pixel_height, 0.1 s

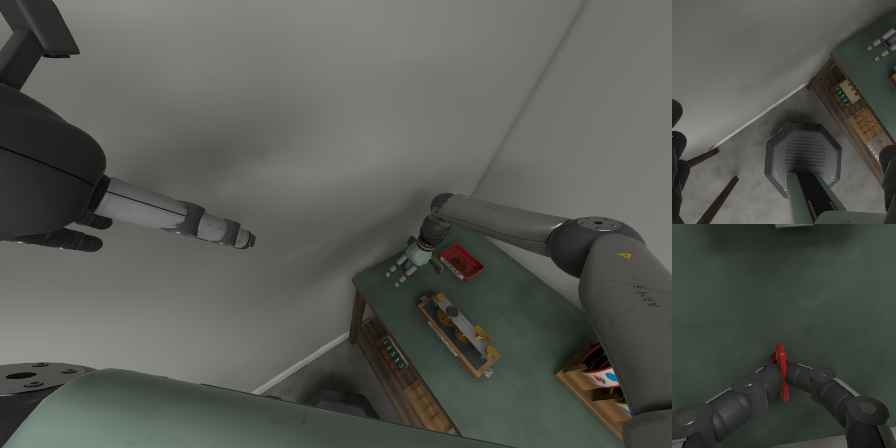R 270 720 422, -10 99 -6, -86 -11 -50, 0, tips 0 -9 143, 23 90 139, 0 6 146, -23 90 138. L -163 158 138, 6 91 42, 99 0 -15, 126, tips 0 76 145, 23 -74 147, 0 -74 147, -23 -74 147. Base. Camera 751, 0 74 67, 100 0 0

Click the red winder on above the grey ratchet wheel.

R410269042t500530479i500495503m500454460r500493504 L161227593500500500500 B500500500
